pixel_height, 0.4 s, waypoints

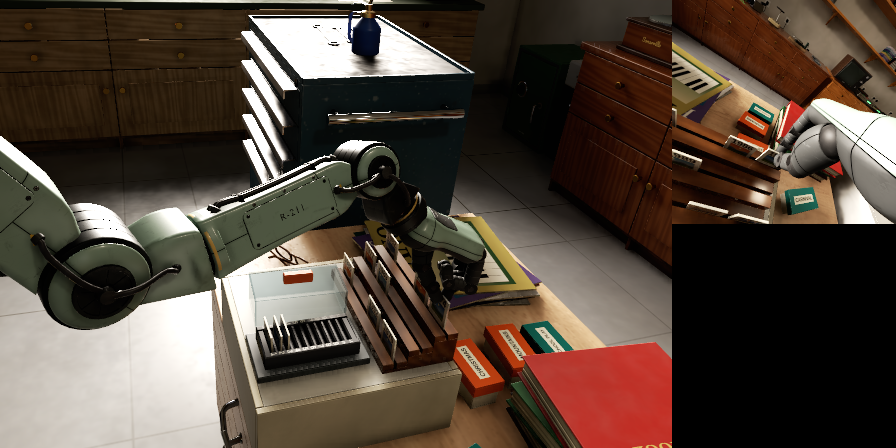R 197 536 723, 9 100 2, 98 -10 15, 0, tips 19 47 148, 23 64 150, 8 52 84, -13 48 74. Base. Camera 771, 3 51 86, 100 -7 0

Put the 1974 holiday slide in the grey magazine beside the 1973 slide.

R399286244495500501500t502510497i501490496m500500495r500501496 B500500500
